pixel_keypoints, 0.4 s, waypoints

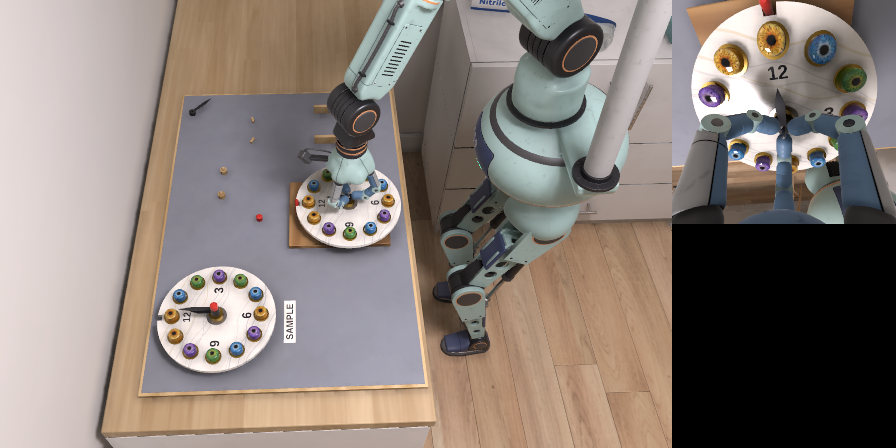R 26 -54 1355, -2 59 81, 58 -65 49, 10, tips 0 -14 131, 11 7 131, -11 7 130. Base. Camera 1126, 0 -59 -81

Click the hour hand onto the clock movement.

R513399497508461499514453495t500518486i477486479m522487480 B500500500
